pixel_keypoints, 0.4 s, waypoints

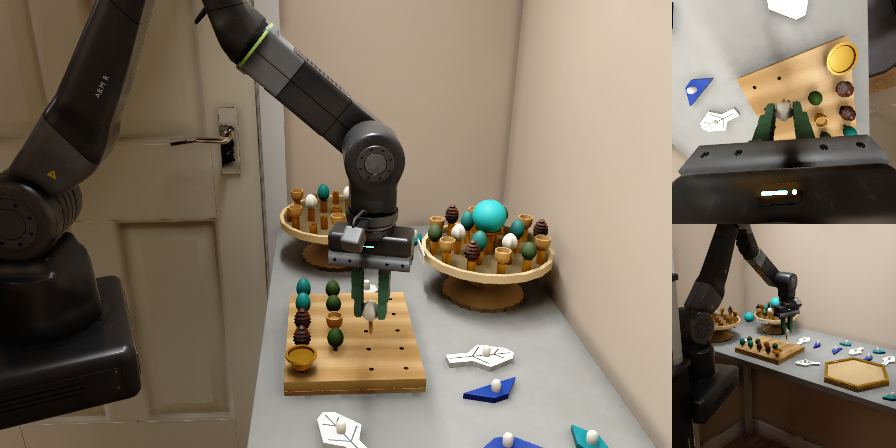R 49 119 877, 1 92 39, -97 -8 22, 23. Base. Camera 559, -1 -92 -39

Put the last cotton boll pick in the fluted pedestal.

R524404616535514611512511609 B500500500
